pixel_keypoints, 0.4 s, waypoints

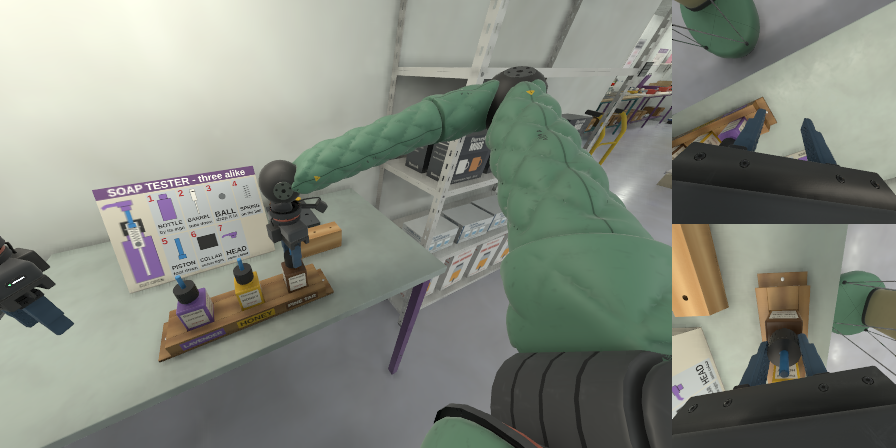R -112 85 576, 0 82 58, 60 46 -65, 39. L -456 152 351, 0 82 57, -98 -12 17, 51. Base. Camera 541, 0 -82 -58

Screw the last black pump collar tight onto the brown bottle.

R450490499450536506462559492 L144562498 B500499500
